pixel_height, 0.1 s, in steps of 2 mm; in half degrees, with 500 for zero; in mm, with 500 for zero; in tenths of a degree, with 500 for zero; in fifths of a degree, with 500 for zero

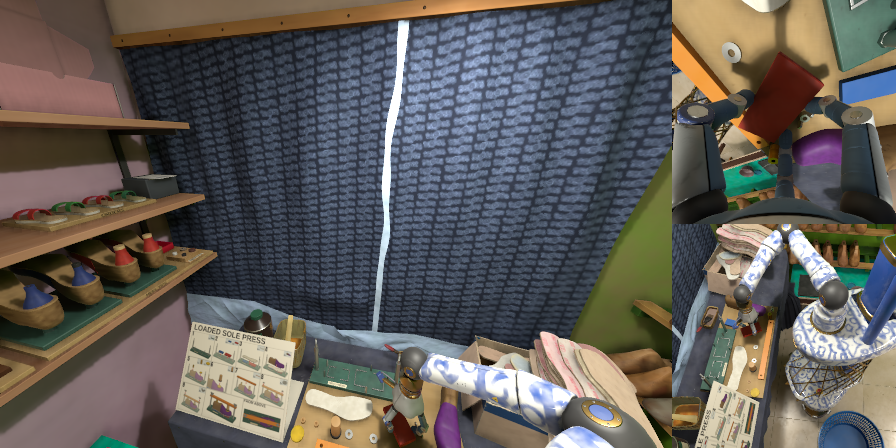R 205 808 419, -1 100 0, 94 1 35, 57, tips 0 -45 146, 27 19 146, -26 17 145. Base. Head -13 21. Camera 1633, 0 36 93, 100 0 0

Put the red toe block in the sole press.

R404409438500488500485t500515497i492485495m506491498
